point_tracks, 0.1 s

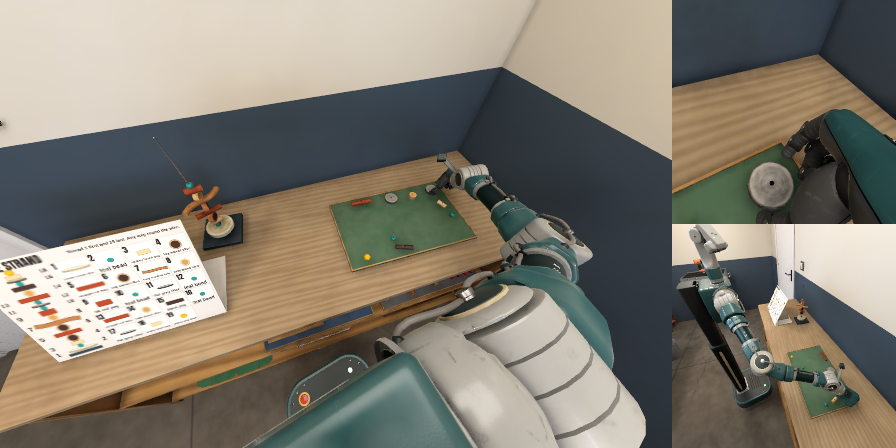R 396 -150 893, -30 35 89, 58 -67 46, 37, tips 15 11 124, 15 82 125, 6 44 75, -9 40 66, -21 39 60. Base. Head -28 55. Camera 687, 0 -57 -82
0: (458.0, 168.2, 0.786)
1: (431.6, 189.6, 0.880)
2: (437.0, 181.3, 0.906)
3: (0.015, 0.011, 0.124)
4: (0.015, 0.082, 0.125)
5: (0.006, 0.044, 0.075)
6: (-0.009, 0.040, 0.066)
7: (-0.021, 0.039, 0.060)
base: (0.000, 0.000, 0.000)
head: (-0.481, 0.955)

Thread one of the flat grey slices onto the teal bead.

0: (457.0, 168.6, 0.792)
1: (430.8, 189.8, 0.885)
2: (436.2, 181.5, 0.911)
6: (-0.010, 0.040, 0.065)
head: (-0.480, 0.955)
